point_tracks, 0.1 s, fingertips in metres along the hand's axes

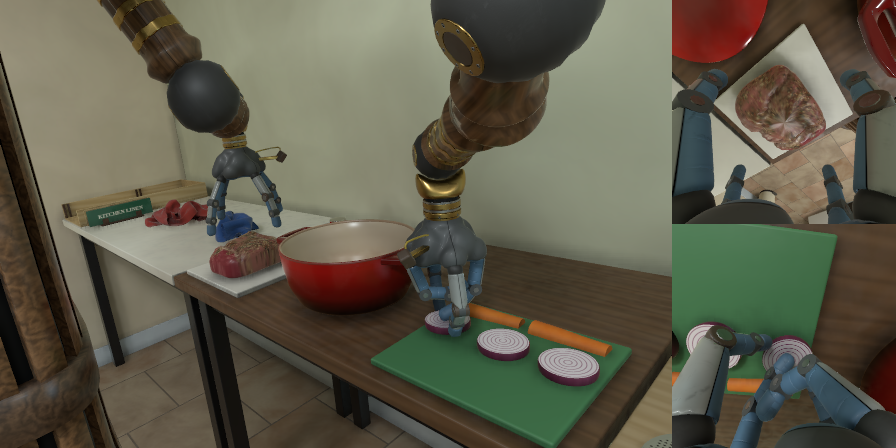R 192 159 798, 12 96 26, -5 -26 97, 70, tips 0 -37 177, -25 0 114, 0 53 179, 6 0 165. L -228 -17 1199, 11 96 26, 76 9 -64, 195, tips 0 110 179, 110 0 179, 0 -110 179, -110 0 179. Base. Camera 416, -11 -96 -26
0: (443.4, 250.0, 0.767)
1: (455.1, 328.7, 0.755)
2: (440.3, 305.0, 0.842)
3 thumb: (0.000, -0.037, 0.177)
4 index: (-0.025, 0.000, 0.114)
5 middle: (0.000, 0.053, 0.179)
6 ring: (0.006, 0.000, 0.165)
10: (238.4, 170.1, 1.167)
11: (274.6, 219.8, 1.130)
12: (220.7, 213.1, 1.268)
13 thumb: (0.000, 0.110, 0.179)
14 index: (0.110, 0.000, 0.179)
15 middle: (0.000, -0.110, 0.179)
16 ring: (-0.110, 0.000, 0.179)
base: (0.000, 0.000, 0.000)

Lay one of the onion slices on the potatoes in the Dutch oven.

0: (443.5, 249.4, 0.767)
1: (453.8, 325.9, 0.762)
2: (441.5, 306.2, 0.834)
3 thumb: (0.000, -0.031, 0.174)
4 index: (-0.026, 0.000, 0.113)
5 middle: (0.001, 0.042, 0.176)
6 ring: (0.007, 0.000, 0.165)
10: (238.5, 170.1, 1.167)
11: (274.6, 219.8, 1.130)
12: (220.7, 213.1, 1.268)
